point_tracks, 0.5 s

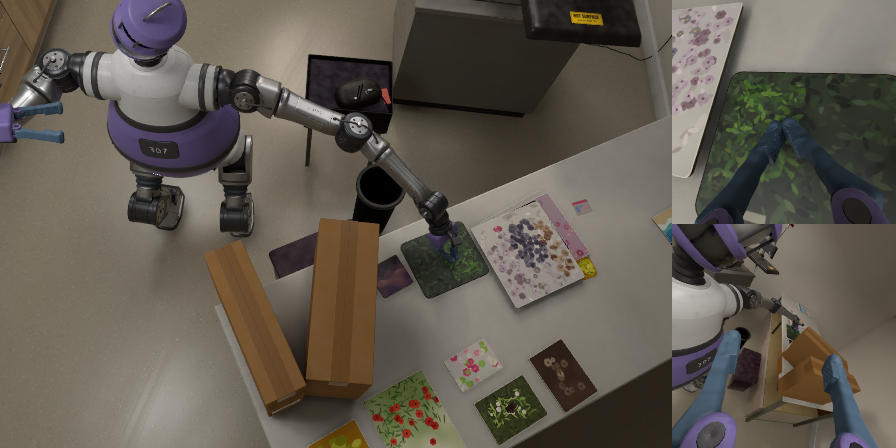R -626 -229 1279, 91 -8 40, 34 68 -65, 100. L 367 105 1795, 38 75 54, -72 60 -34, 0. Camera 1671, 9 -40 -91
0: (-4.8, 121.4, 1.232)
1: (56.1, 106.5, 1.318)
2: (57.2, 136.7, 1.240)
10: (440.6, 227.9, 1.731)
11: (449.1, 258.3, 1.792)
12: (453.2, 254.4, 1.799)

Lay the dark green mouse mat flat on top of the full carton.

0: (-4.5, 121.5, 1.231)
1: (56.4, 106.6, 1.318)
2: (57.5, 136.8, 1.240)
10: (433.8, 218.4, 1.749)
11: (442.4, 248.9, 1.810)
12: (446.6, 245.0, 1.817)
